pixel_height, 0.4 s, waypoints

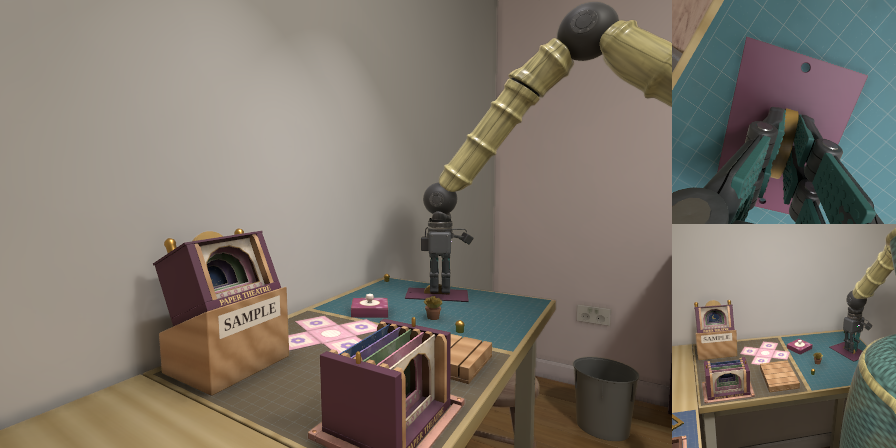R 271 289 1090, 0 100 0, -27 0 -96, 11. Camera 317, 0 11 99, 100 3 0

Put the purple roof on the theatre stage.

R438265083500499500489
